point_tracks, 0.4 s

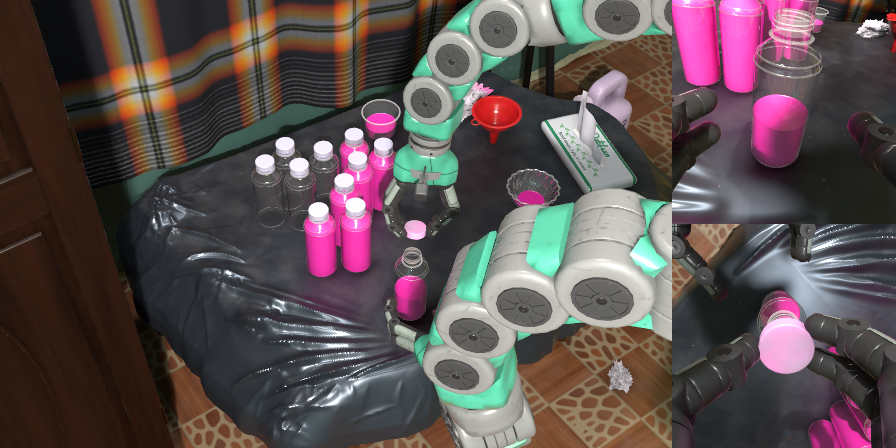R 123 4 1383, -6 78 62, -99 -13 6, 24, tips 0 -21 145, 12 20 147, -12 20 146. L 137 124 1432, -22 -54 81, 96 -25 10, 80, tips 0 49 145, 12 -48 147, -12 -48 147. Camera 1240, -3 -68 -74
0: (425.5, 160.5, 1.309)
1: (430.2, 227.6, 1.381)
2: (401.2, 223.9, 1.384)
3: (0.000, -0.021, 0.145)
4: (0.012, 0.020, 0.147)
5: (-0.012, 0.020, 0.146)
10: (447.0, 351.7, 1.334)
11: (452.5, 293.8, 1.436)
12: (392.1, 310.3, 1.427)
13: (0.000, 0.049, 0.145)
14: (0.012, -0.048, 0.147)
15: (-0.012, -0.048, 0.147)

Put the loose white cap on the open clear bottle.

0: (417.0, 168.8, 1.305)
1: (423.9, 225.6, 1.393)
2: (404.7, 225.3, 1.394)
3: (0.000, -0.004, 0.139)
4: (0.012, 0.005, 0.142)
5: (-0.012, 0.007, 0.142)
10: (447.3, 351.7, 1.351)
11: (450.7, 296.8, 1.457)
12: (391.3, 311.0, 1.441)
14: (0.012, -0.048, 0.146)
